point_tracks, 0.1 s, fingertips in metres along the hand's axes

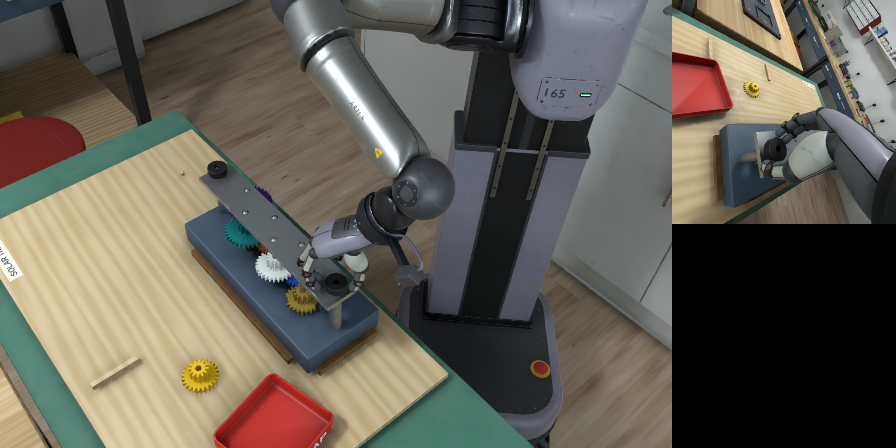R -1 76 909, 0 67 74, -98 -13 11, 35, tips 13 16 104, 20 63 105, 5 63 105, -8 34 55. Base. Camera 1730, 1 -68 -74
0: (334.3, 218.6, 0.820)
1: (355.0, 284.3, 0.906)
2: (313.3, 278.3, 0.912)
3 thumb: (0.013, 0.016, 0.104)
4 index: (0.020, 0.063, 0.105)
5 middle: (0.005, 0.063, 0.105)
6 ring: (-0.008, 0.034, 0.055)
base: (0.000, 0.000, 0.000)

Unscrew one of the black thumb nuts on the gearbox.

0: (335.4, 218.9, 0.819)
1: (351.8, 291.4, 0.898)
2: (317.6, 271.8, 0.919)
3 thumb: (0.012, 0.016, 0.104)
6 ring: (-0.008, 0.034, 0.054)
